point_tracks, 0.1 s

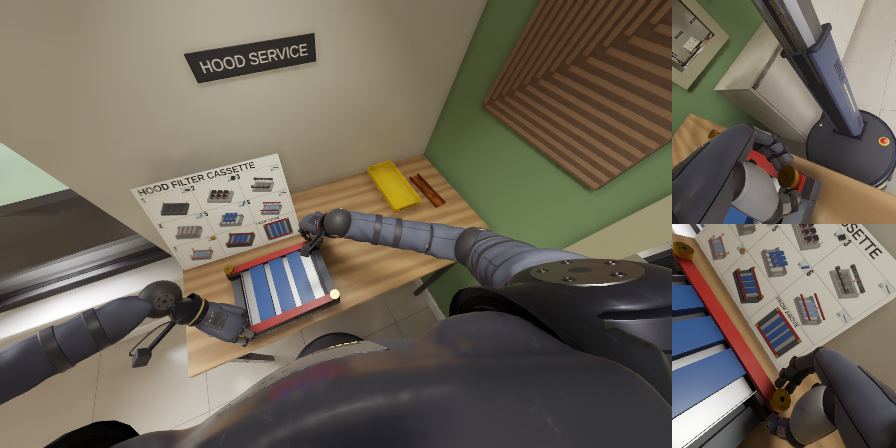R -78 51 747, 1 53 85, -74 -57 36, 32, tips 14 23 124, 24 69 125, 6 70 125, -10 42 61, -22 40 55. L -260 293 595, -1 53 85, -96 -25 15, 32, tips 14 -23 124, 24 -70 126, 6 -69 125, -10 -43 59, -22 -40 53. Base. Head -18 58. Camera 746, 0 -53 -85
0: (307.5, 218.9, 0.645)
1: (317.2, 243.1, 0.738)
2: (306.3, 233.9, 0.757)
3: (0.014, 0.023, 0.124)
4: (0.024, 0.069, 0.125)
5: (0.006, 0.070, 0.125)
6: (-0.010, 0.042, 0.061)
7: (-0.022, 0.040, 0.055)
10: (217.2, 327.1, 0.493)
11: (228.3, 330.2, 0.598)
12: (245.7, 336.4, 0.591)
13: (0.014, -0.023, 0.124)
14: (0.024, -0.070, 0.126)
15: (0.006, -0.069, 0.125)
16: (-0.010, -0.043, 0.059)
17: (-0.022, -0.040, 0.053)
base: (0.000, 0.000, 0.000)
head: (-0.315, 1.013)

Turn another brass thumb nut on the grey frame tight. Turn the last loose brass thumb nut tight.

0: (307.6, 218.1, 0.646)
1: (318.8, 240.1, 0.743)
2: (304.2, 235.8, 0.752)
3: (0.015, 0.023, 0.124)
6: (-0.010, 0.039, 0.064)
7: (-0.021, 0.039, 0.059)
10: (216.8, 327.4, 0.492)
11: (227.0, 334.8, 0.592)
12: (246.9, 332.2, 0.596)
13: (0.015, -0.024, 0.124)
14: (0.024, -0.071, 0.126)
16: (-0.010, -0.041, 0.063)
17: (-0.022, -0.040, 0.056)
head: (-0.318, 1.011)
